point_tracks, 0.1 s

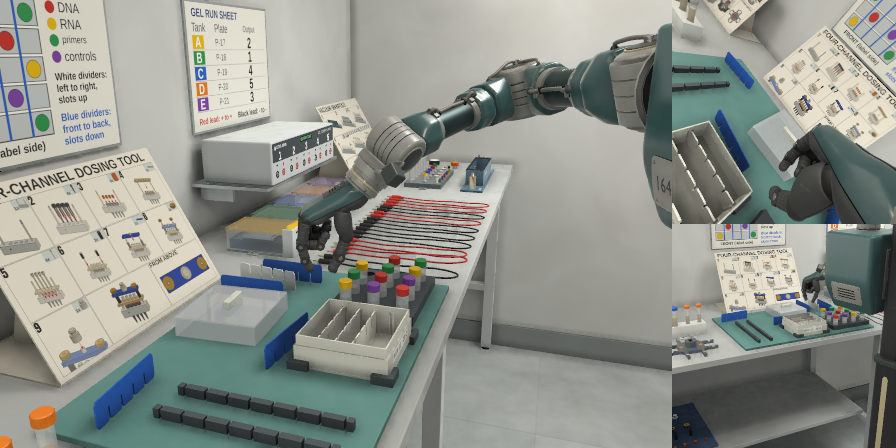R -24 65 927, -7 96 29, -99 -4 -10, 11, tips 15 29 124, 15 65 125, 6 43 74, -10 40 66, -22 39 59. Camera 439, -2 -96 -28
0: (325.1, 190.6, 0.893)
1: (329.8, 263.6, 0.928)
2: (310.8, 262.9, 0.925)
3: (0.015, 0.029, 0.124)
4: (0.015, 0.065, 0.125)
5: (0.006, 0.043, 0.074)
6: (-0.010, 0.040, 0.066)
7: (-0.022, 0.039, 0.059)

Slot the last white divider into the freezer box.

0: (309.1, 184.4, 0.935)
1: (313.8, 254.4, 0.971)
2: (296.1, 254.7, 0.963)
5: (0.006, 0.044, 0.074)
6: (-0.010, 0.040, 0.065)
